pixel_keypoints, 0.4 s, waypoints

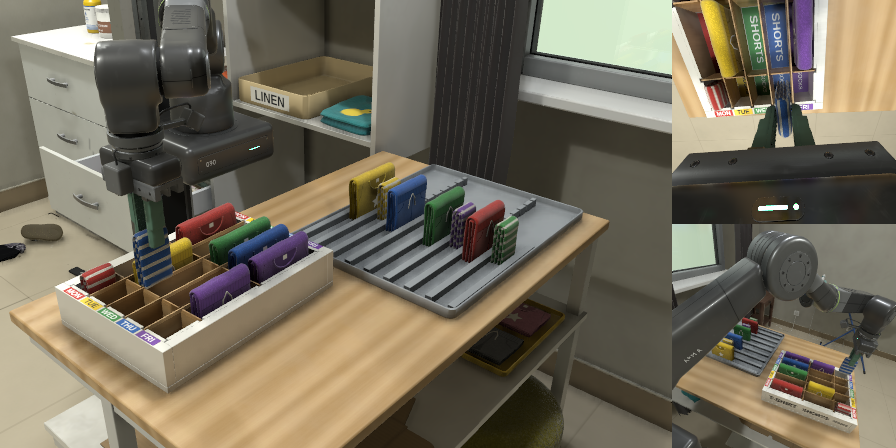R -254 15 938, 0 89 46, 78 29 -55, 18. Base. Camera 638, 1 -89 -45

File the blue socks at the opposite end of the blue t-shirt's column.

R295400499299516498314528501 B500500500
